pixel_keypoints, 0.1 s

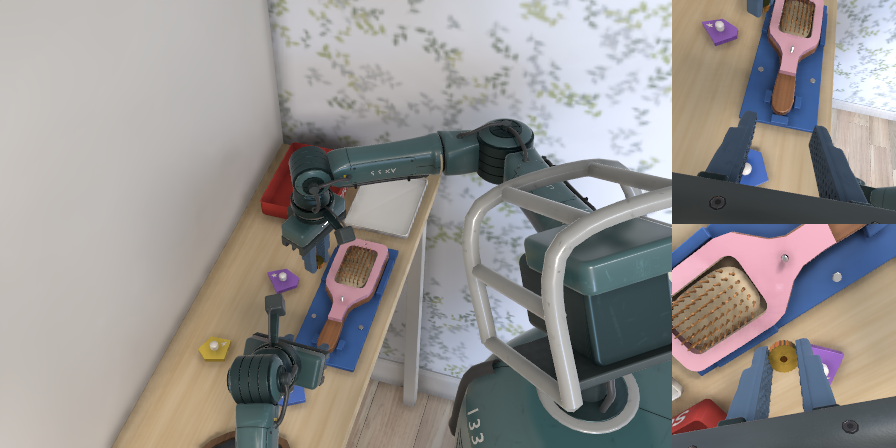R -33 62 1449, 3 69 73, -63 58 -52, 21. L -46 185 1270, 26 -6 96, 95 22 -24, 45. Base. Camera 1170, -4 -68 -73

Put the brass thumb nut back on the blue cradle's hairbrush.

R485498486490563484487577489 L442710497488692497447676497
